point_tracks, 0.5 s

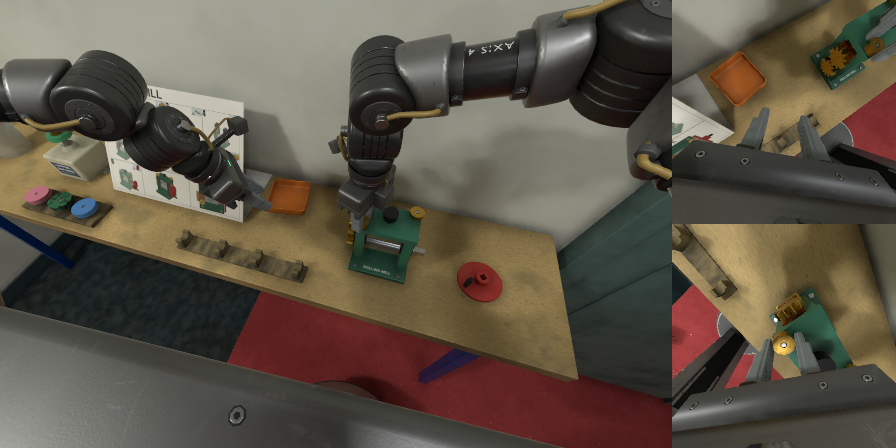R 54 -8 572, 0 59 81, 62 -63 46, 30. L -153 -55 580, 45 31 84, 48 71 -52, 41. Base. Head 12 54. Camera 1484, 0 -59 -81
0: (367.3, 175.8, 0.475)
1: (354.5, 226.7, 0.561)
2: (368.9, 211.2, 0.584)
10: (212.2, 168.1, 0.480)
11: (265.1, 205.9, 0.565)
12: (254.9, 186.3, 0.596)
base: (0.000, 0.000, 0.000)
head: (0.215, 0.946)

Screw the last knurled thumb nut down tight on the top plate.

0: (367.0, 175.5, 0.475)
1: (357.8, 221.0, 0.569)
2: (365.3, 216.0, 0.576)
10: (212.3, 168.0, 0.480)
11: (265.1, 205.8, 0.565)
12: (255.0, 186.2, 0.596)
